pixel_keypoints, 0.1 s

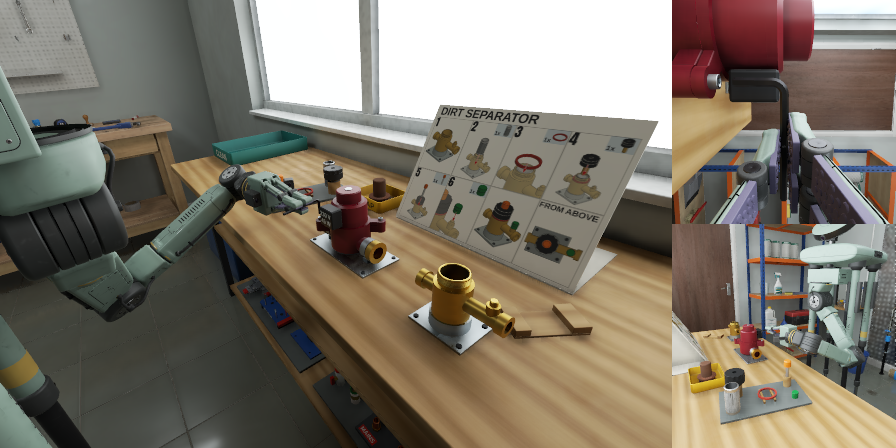R -74 -38 679, 71 27 -65, -7 -89 -45, 4. Base. Camera 390, -7 -89 -45

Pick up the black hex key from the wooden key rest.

R430455502464479500462467504 B500500500
